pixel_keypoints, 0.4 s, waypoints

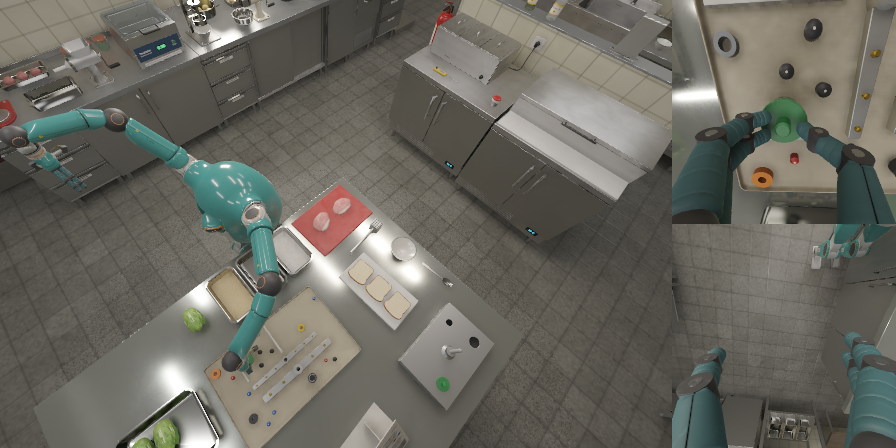R -1107 -190 1163, -5 46 89, 81 54 -23, 126, tips 0 -75 146, 12 74 147, -12 74 147. L -393 596 1224, -8 43 90, 58 75 -31, 27, tips 0 23 145, 12 -22 147, -12 -22 147. Base. Camera 1444, 5 -46 -89

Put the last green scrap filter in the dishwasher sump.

R210402500 L403702498411707501408696497t500496501i500505500m500505500 B500500500
